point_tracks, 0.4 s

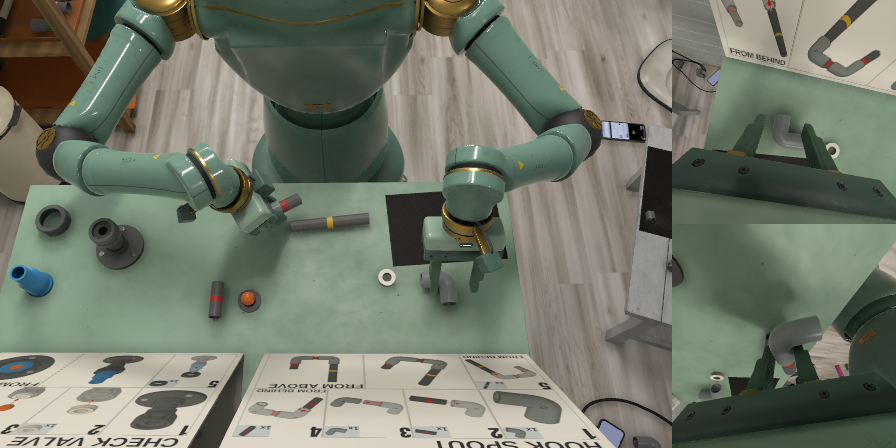R -106 -23 901, 37 19 91, -50 -78 37, 26. L 186 93 830, 2 74 67, -100 -1 4, 51. Base. Camera 867, -3 -41 -91
0: (234.4, 192.0, 0.792)
1: (279.1, 219.8, 0.892)
2: (266.8, 198.9, 0.910)
10: (463.8, 225.6, 0.749)
11: (430.2, 281.6, 0.831)
12: (476.0, 282.2, 0.828)
base: (0.000, 0.000, 0.000)

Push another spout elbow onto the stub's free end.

0: (234.4, 192.1, 0.792)
1: (277.8, 217.5, 0.894)
2: (268.0, 201.1, 0.908)
10: (467.0, 229.5, 0.754)
11: (434.1, 285.7, 0.835)
12: (479.6, 285.6, 0.832)
